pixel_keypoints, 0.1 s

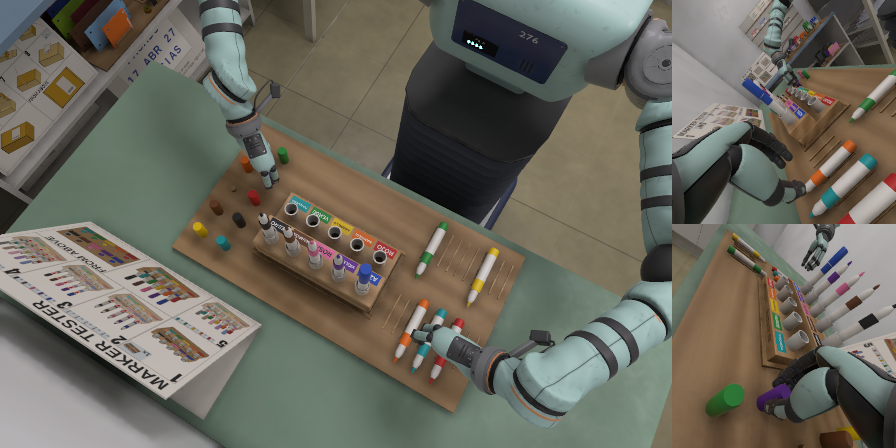R -135 -101 972, 2 34 94, 36 88 -32, 14, tips 12 26 105, 18 52 106, 3 53 106. L 162 195 787, -13 25 96, 86 52 -2, 27, tips 12 -19 105, 17 -59 105, 3 -59 105. Base. Camera 922, -2 -34 -94

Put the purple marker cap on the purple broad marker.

R423381499431419497435431502t501508497i499499499m500499498 L625674500608686500586666500t500500500m500500500 B500500500
